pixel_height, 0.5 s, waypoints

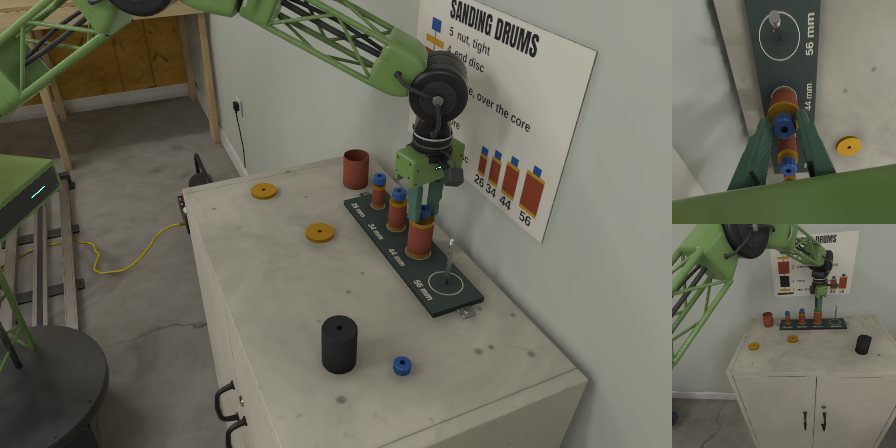R 159 565 799, 0 100 0, -83 0 -55, 32. Base. Camera 656, 1 59 81, 100 -1 0

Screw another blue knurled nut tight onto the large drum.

R421215092500559500484 B500500500
